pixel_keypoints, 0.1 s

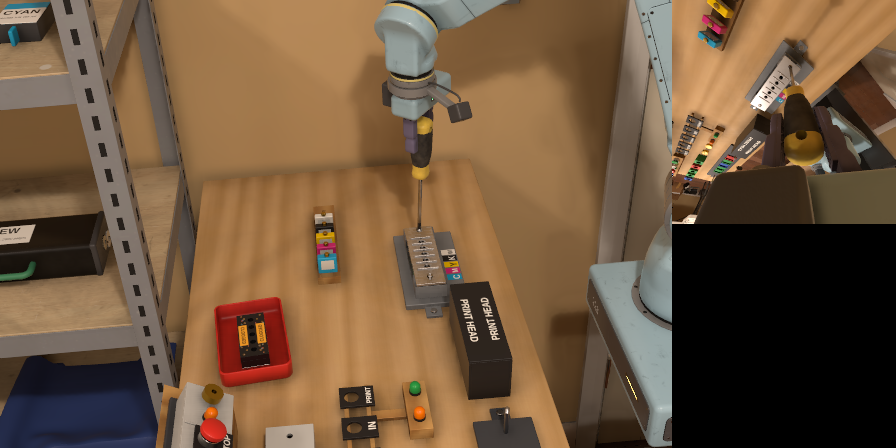R 115 -121 1363, 7 81 58, 58 -51 64, 31. Base. Camera 1755, -7 -82 -57

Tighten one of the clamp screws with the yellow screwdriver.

R570268505560383510584371497 B500500500
